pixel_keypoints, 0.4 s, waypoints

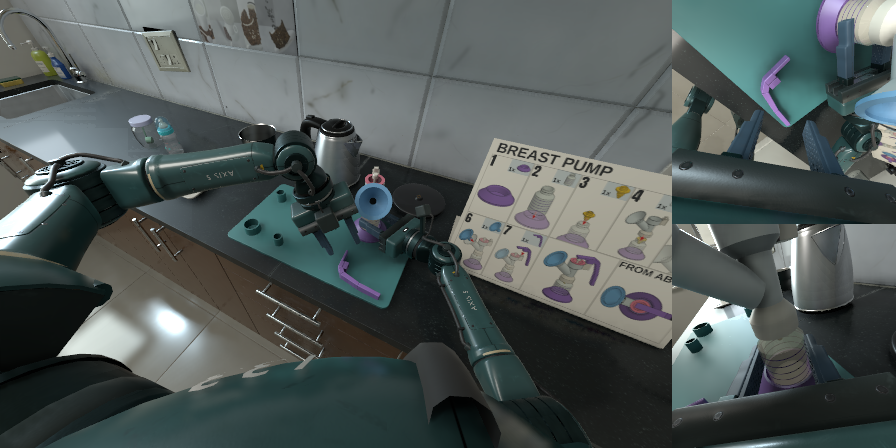R 92 -15 676, -67 -44 60, 74 -48 47, 47. L 13 38 528, 36 69 63, 91 -40 -9, 48. Base. Head 19 46. Camera 529, 0 -70 -72

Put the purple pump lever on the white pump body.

R572522500526498503541482496 L482471577514529559494554504 B500500500
